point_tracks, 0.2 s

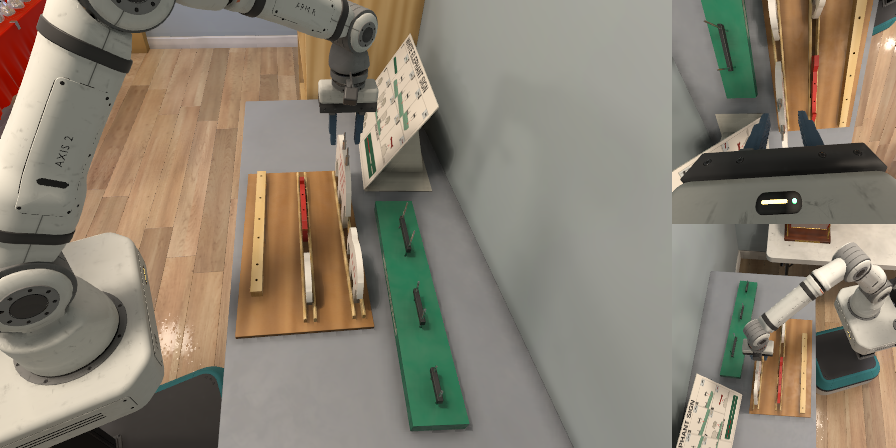R 19 -183 828, -3 68 73, -99 5 -9, 40. Base. Camera 732, 3 -68 -73
0: (347.3, 83.5, 0.740)
1: (358.1, 136.3, 0.831)
2: (330.0, 137.1, 0.825)
base: (0.000, 0.000, 0.000)

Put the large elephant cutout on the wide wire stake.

0: (343.9, 79.0, 0.754)
1: (354.8, 131.4, 0.845)
2: (327.2, 132.2, 0.839)
